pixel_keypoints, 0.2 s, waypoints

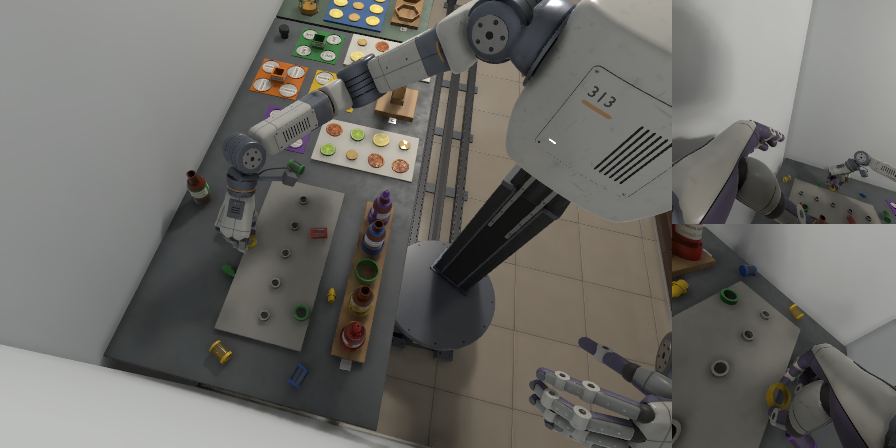R -207 38 882, -5 46 89, -23 86 -46, 16, tips 15 24 124, 15 67 125, 6 44 69, -10 40 61, -21 40 55. L 273 162 434, -60 -34 72, 80 -15 59, 96, tips 15 11 123, 21 -104 125, 4 -104 125, -13 -105 122, -28 -103 103. Base. Camera 860, 5 -45 -89

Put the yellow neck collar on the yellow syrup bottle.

R432496418440527425437539432t501512497i502489497m500500495r500501496l500501497 L860822500t500500500i500500500m500500500l500500500 B500500500
